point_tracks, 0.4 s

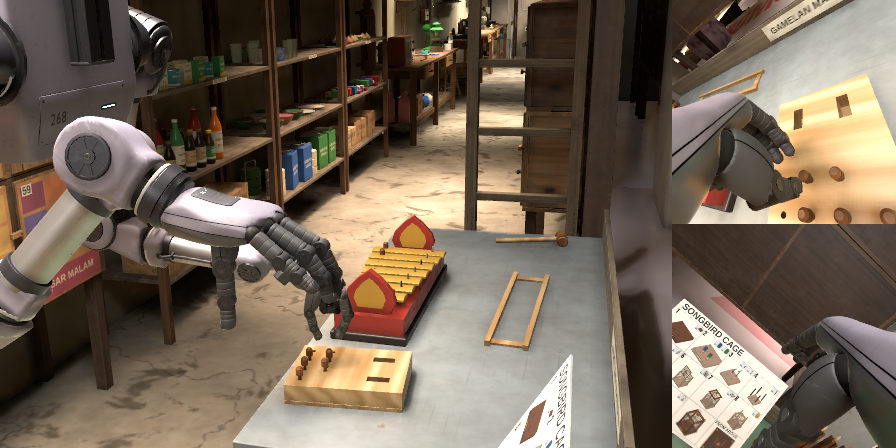R -56 76 764, 37 91 16, 91 -32 -26, 96, tips 15 -12 123, 26 105 124, 5 106 125, -16 106 122, -40 102 103. L -15 209 1492, 3 96 29, -97 9 -21, 24, tips 15 -28 125, 22 -66 126, 5 -67 126, -11 -40 66, -27 -38 59. Base. Camera 728, -3 -96 -29
0: (231.0, 187.9, 0.744)
1: (227.2, 316.8, 0.779)
2: (331.8, 282.1, 0.749)
3: (0.015, -0.012, 0.123)
4: (0.026, 0.105, 0.124)
5: (0.005, 0.106, 0.125)
6: (-0.016, 0.106, 0.122)
7: (-0.040, 0.102, 0.103)
10: (325.2, 272.8, 1.458)
11: (316.2, 332.5, 1.488)
12: (338.2, 329.7, 1.497)
13: (0.015, -0.028, 0.125)
14: (0.022, -0.066, 0.126)
15: (0.005, -0.067, 0.126)
16: (-0.011, -0.040, 0.066)
17: (-0.027, -0.038, 0.059)
base: (0.000, 0.000, 0.000)

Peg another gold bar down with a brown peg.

0: (231.2, 188.1, 0.744)
1: (227.4, 317.0, 0.779)
2: (332.0, 282.4, 0.749)
10: (325.2, 278.1, 1.460)
11: (316.0, 337.7, 1.490)
12: (338.1, 335.1, 1.499)
14: (0.023, -0.066, 0.126)
